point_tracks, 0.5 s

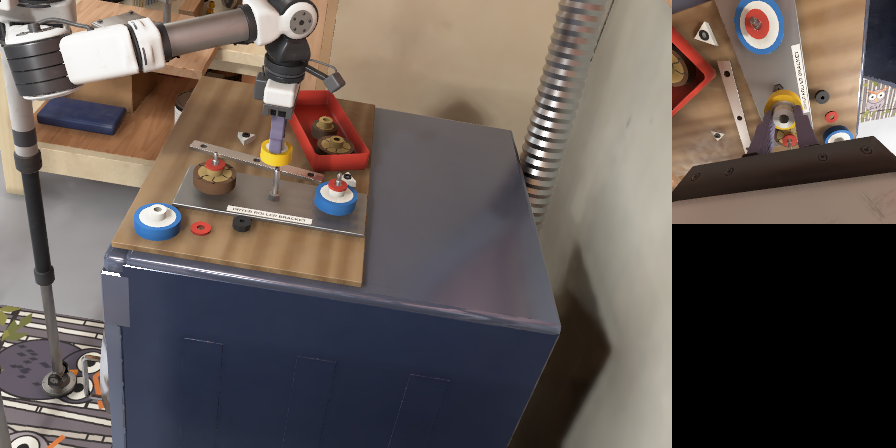R -100 -142 1228, -15 80 59, -8 58 -81, 27. Base. Camera 773, 15 -79 -59
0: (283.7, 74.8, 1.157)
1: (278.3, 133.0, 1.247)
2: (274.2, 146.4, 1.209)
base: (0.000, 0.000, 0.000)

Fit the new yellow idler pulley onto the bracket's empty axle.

0: (285.4, 91.2, 1.187)
1: (279.1, 150.6, 1.266)
2: (277.4, 156.4, 1.250)
